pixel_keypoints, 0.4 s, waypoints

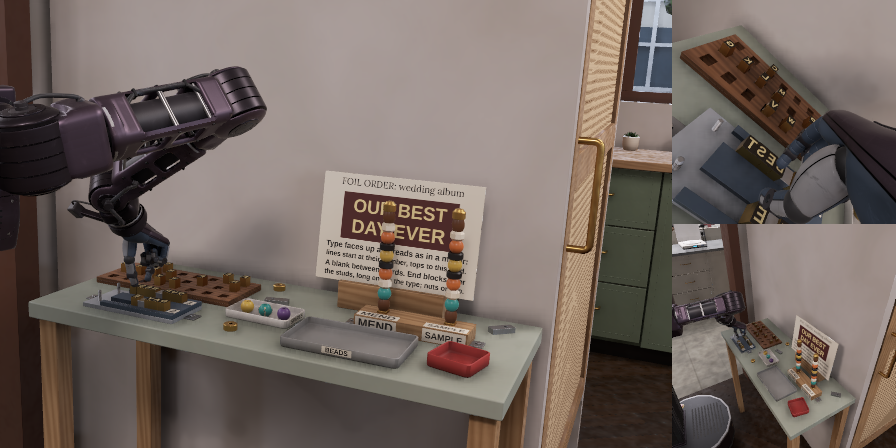R -345 96 1389, -5 98 21, 41 -17 90, 13, tips 14 21 104, 13 57 105, 5 37 56, -8 35 50, -18 34 45. Base. Camera 462, 5 -98 -21

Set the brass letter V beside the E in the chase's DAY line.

R320464564314561562326554564t500500500i500501501m500500505r500499504l500498504 B500500500
